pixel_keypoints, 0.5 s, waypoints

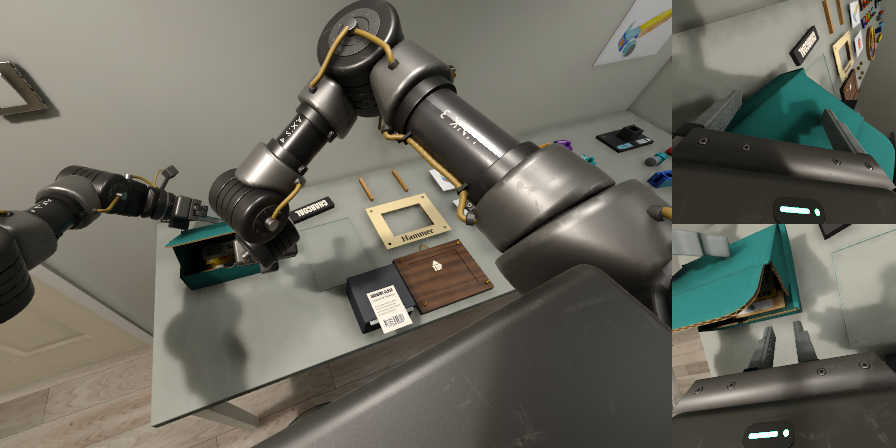R -157 69 644, -26 23 94, 94 -15 30, 26. L -288 -14 739, 72 20 66, 68 -2 -74, 110. Base. Head -26 52. Camera 670, 0 -62 -78

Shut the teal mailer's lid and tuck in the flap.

R411492483398554435422551440 L336477502397493503377495502 B500500500 E503499
